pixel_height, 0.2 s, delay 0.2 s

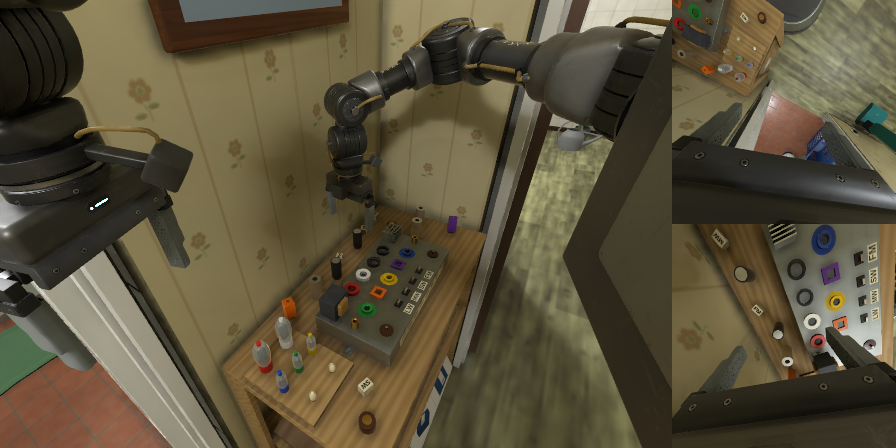R 9 470 693, 0 100 0, 75 0 -67, 110. L -202 218 205, 0 100 0, -28 0 -96, 110. Base. Camera 671, -3 58 82, 100 6 0

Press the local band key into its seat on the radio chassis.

R345226154497538503454 L134297453 B500500500
